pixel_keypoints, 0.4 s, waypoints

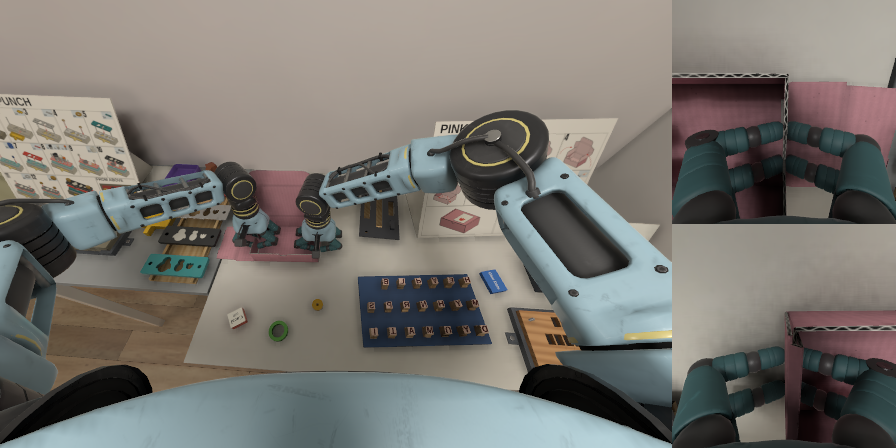R -43 65 656, -1 56 83, -100 -2 0, 4, tips 19 -6 105, 19 15 103, -19 14 103, -19 -6 105. L -213 57 654, 0 66 75, -100 -2 2, 0, tips 19 7 107, 19 -7 107, -19 -6 106, -19 7 107. Base. Head 0 56. Camera 568, 0 -56 -83

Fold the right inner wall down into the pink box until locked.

R482498508490534507478533507t500494502i500505502m500506502r500494502 L414487511422530507429531507t500497498i500505496m500500502r500499502 B500500500 E500499
